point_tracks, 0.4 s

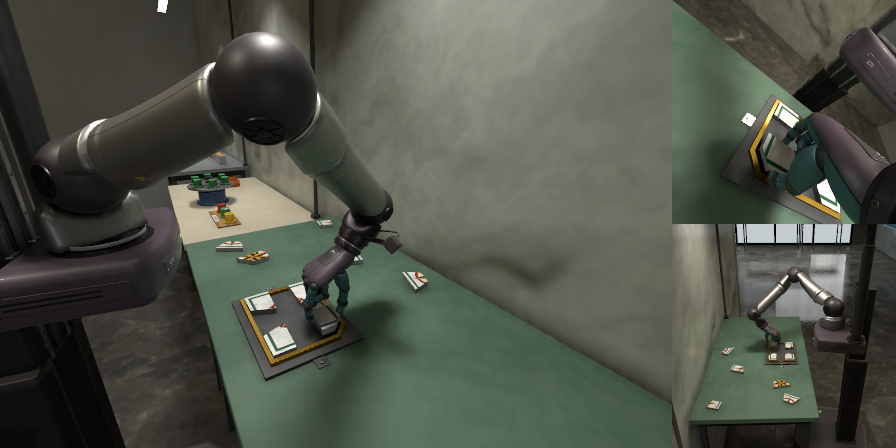R -21 180 615, -1 94 35, -88 16 -45, 29, tips 15 16 124, 14 75 125, 6 44 63, -10 42 56, -22 42 51. Base. Camera 425, 0 -94 -35
0: (324.5, 259.1, 0.573)
1: (335.1, 309.3, 0.626)
2: (313.3, 316.3, 0.604)
3: (0.015, 0.016, 0.124)
4: (0.014, 0.075, 0.125)
5: (0.006, 0.044, 0.063)
6: (-0.010, 0.042, 0.056)
7: (-0.022, 0.042, 0.051)
base: (0.000, 0.000, 0.000)

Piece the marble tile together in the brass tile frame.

0: (325.3, 263.3, 0.575)
1: (332.6, 314.0, 0.624)
2: (317.6, 319.0, 0.609)
3: (0.016, 0.038, 0.120)
4: (0.017, 0.054, 0.120)
6: (-0.011, 0.042, 0.056)
7: (-0.021, 0.042, 0.051)
